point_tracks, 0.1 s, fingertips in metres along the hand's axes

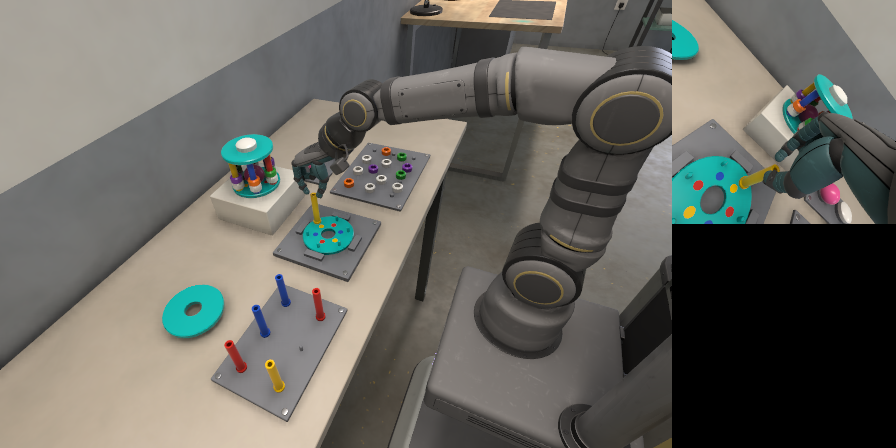R -46 -64 704, 5 72 69, -89 -28 35, 8, tips 13 25 104, 13 52 105, 5 38 54. Base. Camera 545, -7 -73 -68
0: (304.7, 135.4, 0.621)
1: (317.6, 191.8, 0.699)
2: (305.2, 188.3, 0.709)
3 thumb: (0.013, 0.025, 0.104)
4 index: (0.013, 0.052, 0.105)
5 middle: (0.005, 0.038, 0.054)
base: (0.000, 0.000, 0.000)

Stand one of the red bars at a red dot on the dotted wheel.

0: (302.6, 143.8, 0.572)
1: (318.6, 203.9, 0.649)
2: (302.2, 199.2, 0.661)
3 thumb: (0.013, 0.021, 0.104)
4 index: (0.012, 0.058, 0.105)
5 middle: (0.005, 0.037, 0.059)
